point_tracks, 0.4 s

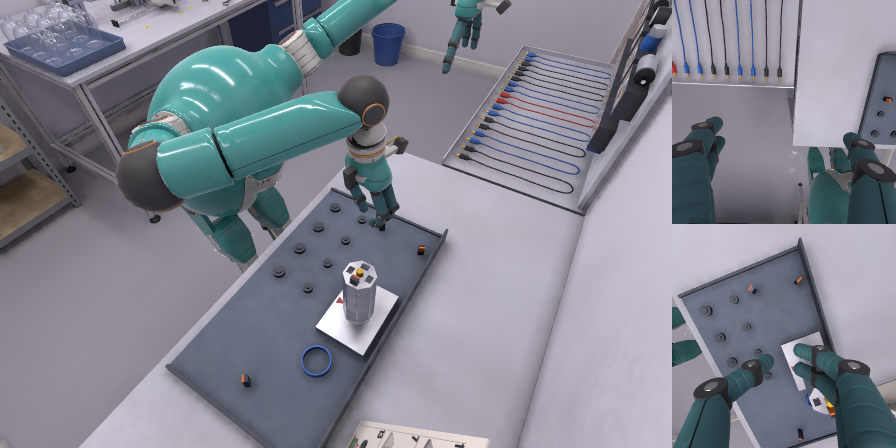R 64 -23 704, 12 62 78, 63 56 -53, 21, tips 0 -20 145, 12 18 147, -12 18 146. L 296 -409 911, 2 65 76, -55 64 -54, 126, tips 0 75 145, 12 -74 147, -12 -74 147. Base. Camera 728, -2 -65 -76
0: (366.3, 162.9, 0.611)
1: (362.2, 204.7, 0.715)
2: (377.2, 216.6, 0.694)
3: (0.000, -0.020, 0.145)
4: (0.012, 0.018, 0.147)
5: (-0.012, 0.018, 0.146)
10: (470.3, -2.1, 0.820)
11: (446.0, 65.5, 0.871)
12: (469.0, 41.4, 0.950)
13: (0.000, 0.075, 0.145)
14: (0.012, -0.074, 0.147)
15: (-0.012, -0.074, 0.147)
base: (0.000, 0.000, 0.000)

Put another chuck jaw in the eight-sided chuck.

0: (379.6, 143.6, 0.687)
1: (371.9, 185.7, 0.789)
2: (388.0, 193.9, 0.770)
4: (0.012, 0.019, 0.147)
10: (470.4, -2.1, 0.820)
11: (446.0, 65.5, 0.871)
12: (469.1, 41.4, 0.950)
